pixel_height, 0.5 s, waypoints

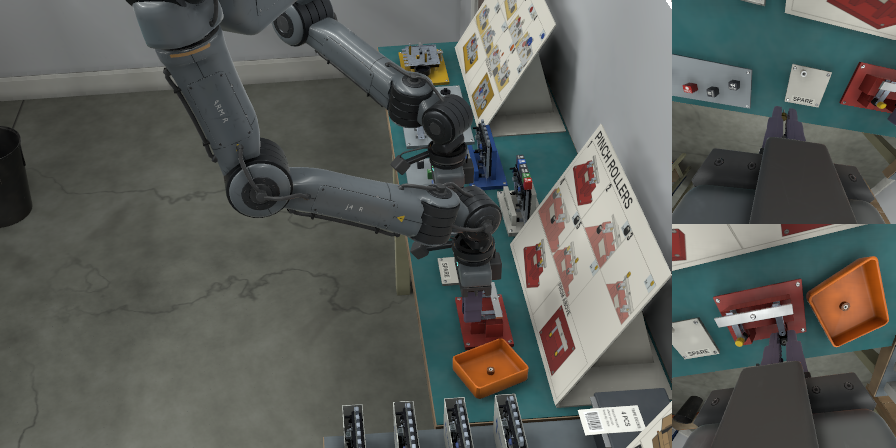R 165 1215 1348, 0 100 0, 4 0 -100, 12. L 141 1169 1563, 1 100 0, 4 0 -100, 8. Base. Camera 1271, -3 60 80, 100 6 0

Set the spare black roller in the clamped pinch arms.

R476311053500500500488 L446215102500500500492 B500500500
